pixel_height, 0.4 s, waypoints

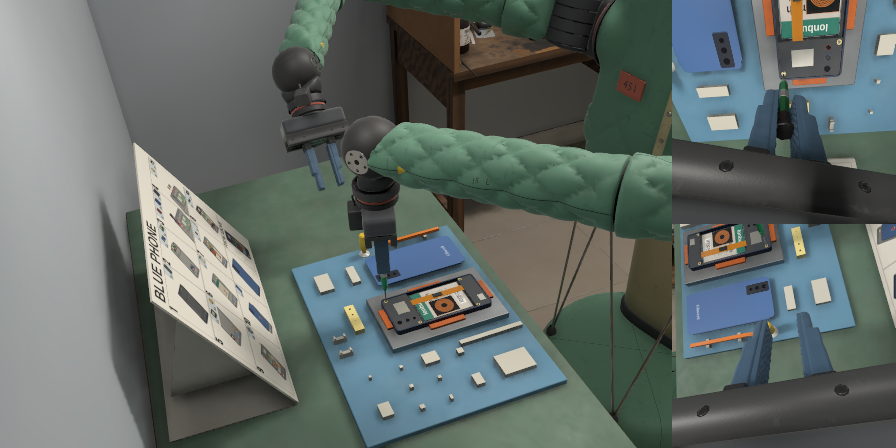R -79 672 1029, 22 71 -67, -95 0 -31, 24. L 2 712 846, 1 100 0, 1 0 -100, 12. Camera 829, -6 60 80, 99 10 0

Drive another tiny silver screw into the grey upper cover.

R329179158500500500500 L382259121499423501488
